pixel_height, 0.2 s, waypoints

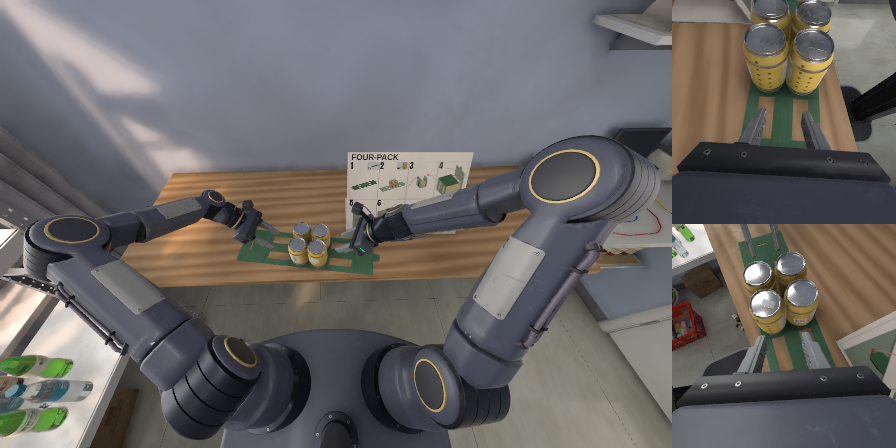R 23 600 380, -63 75 21, 33 1 94, 48. L -220 658 432, 70 70 -8, -12 0 -99, 48. Base. Head 0 53. Camera 718, 0 80 60, 100 0 0

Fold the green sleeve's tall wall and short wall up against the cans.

R345243084502485504500 L272238059
